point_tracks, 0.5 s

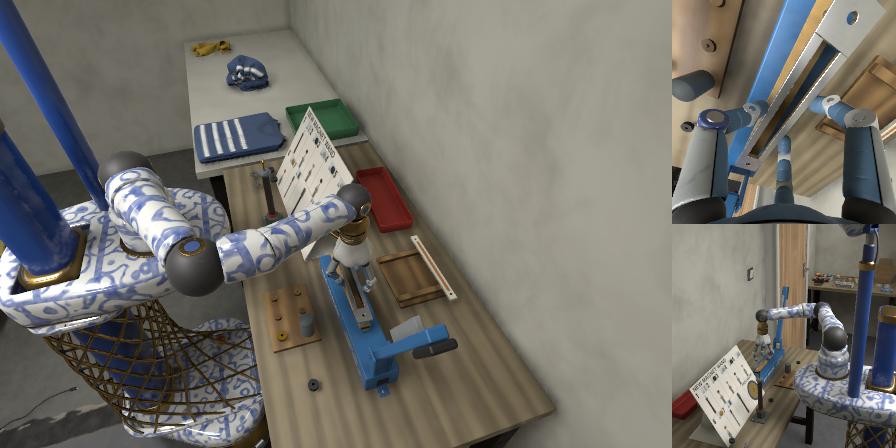R 42 134 975, 3 72 70, 97 -20 16, 55, tips 0 -29 147, 33 20 147, -33 20 148. Base. Camera 1642, -2 -72 -69
0: (352.1, 244.4, 0.892)
1: (337.4, 280.7, 0.969)
2: (366.4, 274.1, 0.981)
3: (0.000, -0.029, 0.147)
4: (0.033, 0.020, 0.147)
5: (-0.033, 0.020, 0.148)
base: (0.000, 0.000, 0.000)

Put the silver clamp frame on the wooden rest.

0: (351.9, 242.0, 0.888)
1: (340.3, 278.5, 0.966)
2: (363.6, 273.2, 0.976)
3: (0.000, -0.024, 0.146)
4: (0.032, 0.019, 0.147)
5: (-0.031, 0.016, 0.148)
